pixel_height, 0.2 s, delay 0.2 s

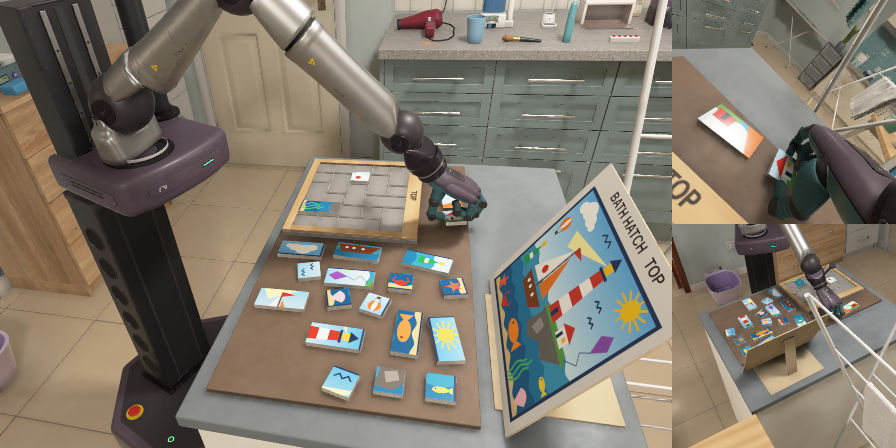R 209 560 772, 0 100 0, 100 0 -1, 22, tips 16 21 107, 17 72 107, 6 44 69, -10 40 61, -21 40 55. Camera 579, -3 58 81, 100 5 0

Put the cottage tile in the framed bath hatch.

R425207044500554501485t500510497i501490497m500500495r500501495l500501497
